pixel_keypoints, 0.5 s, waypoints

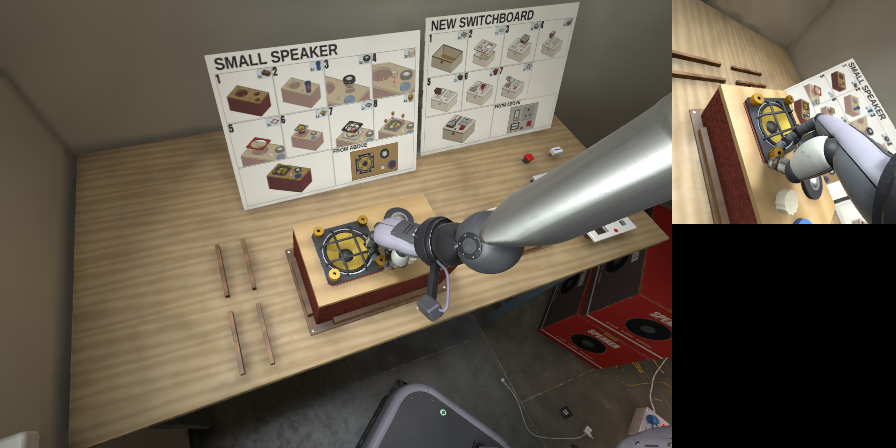R 73 59 548, -9 51 85, -74 -61 29, 4, tips 10 28 104, 14 51 104, 6 37 52, -9 37 47. Base. Camera 630, 9 -52 -85

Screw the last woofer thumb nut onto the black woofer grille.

R562495502551561500536543503t500496499i500504500m500500500r500499500 B500500500
